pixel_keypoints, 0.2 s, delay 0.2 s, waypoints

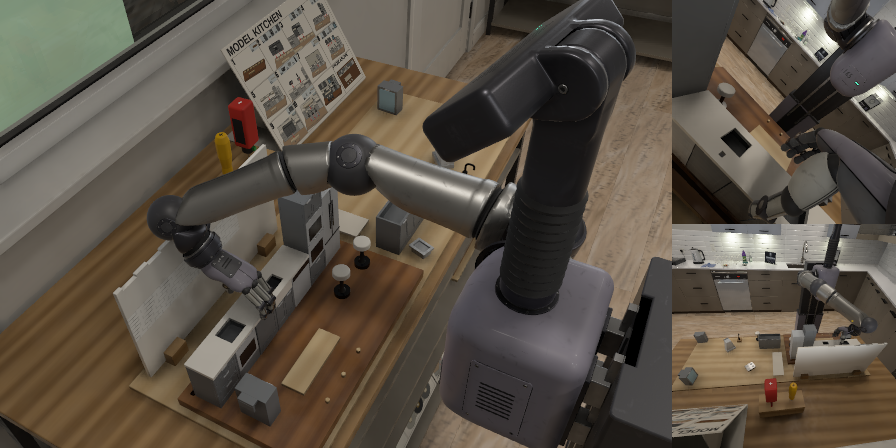R -146 123 1102, 9 64 76, 89 29 -36, 68, tips 13 -1 104, 17 79 105, 4 79 105, -11 80 102. Base. Camera 993, -4 -72 -69

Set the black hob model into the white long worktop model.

R399540498392592499435617498t500500500i500500500m500500500r500500500 B500500500
